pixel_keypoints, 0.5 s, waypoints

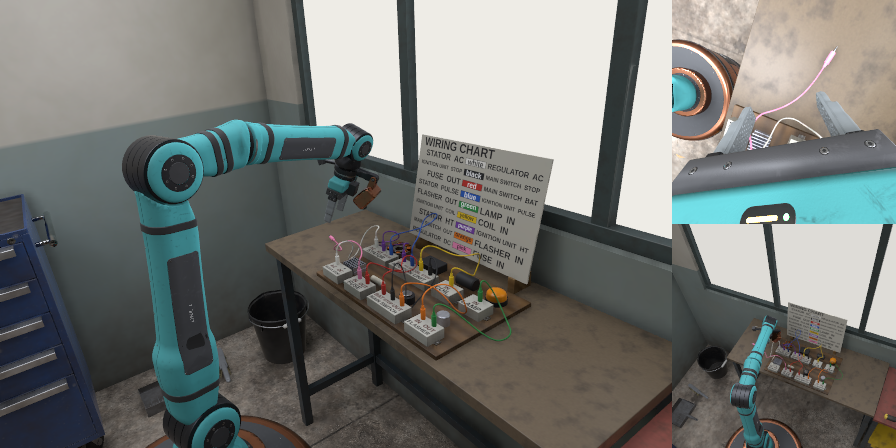R -4 -35 1403, -23 83 50, 40 -39 83, 80. Base. Camera 658, -10 -92 -39

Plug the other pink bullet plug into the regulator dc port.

R498431517479484548508471517
